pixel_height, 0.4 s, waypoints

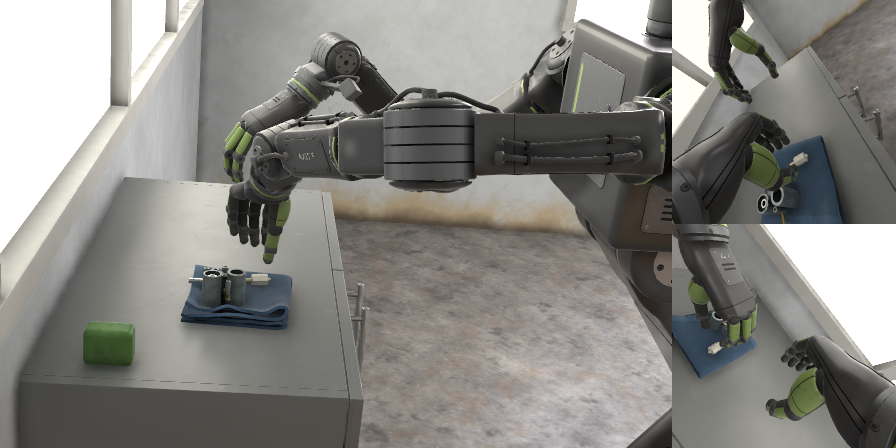R -76 443 1365, -6 100 2, -91 -5 -42, 62, tips 15 8 124, 21 85 125, 4 85 125, -13 86 121, -27 88 110. L -56 505 1229, -3 99 10, 27 10 -96, 34, tips 15 -22 124, 21 -71 125, 4 -71 125, -12 -72 122, -28 -73 110. Camera 594, 3 35 94, 100 -9 0

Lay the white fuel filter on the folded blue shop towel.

R261175152500500500501t500499500m500500500r500500500l500500500 L287244132500470500501t500500500i500499500m500500500r500500500l500500500
